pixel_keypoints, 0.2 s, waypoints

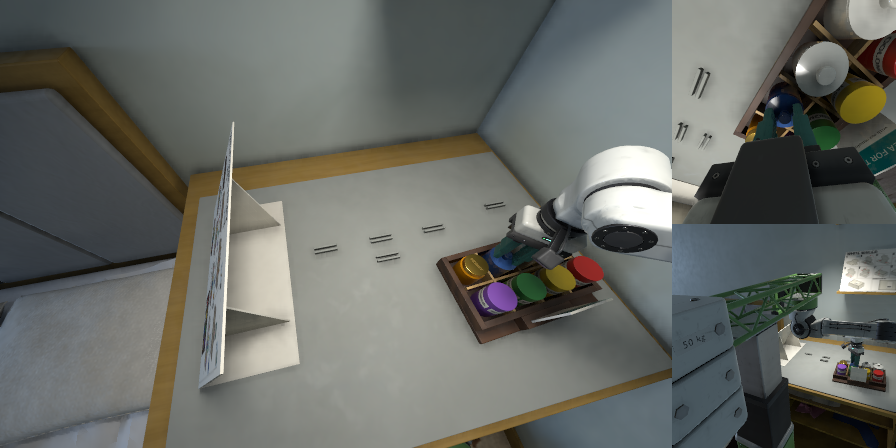R 373 65 483, 0 53 85, 87 41 -26, 26. Base. Head -12 58. Camera 539, 0 -53 -85

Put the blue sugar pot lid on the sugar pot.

R732484426668526443692541442 B500500500 E497500
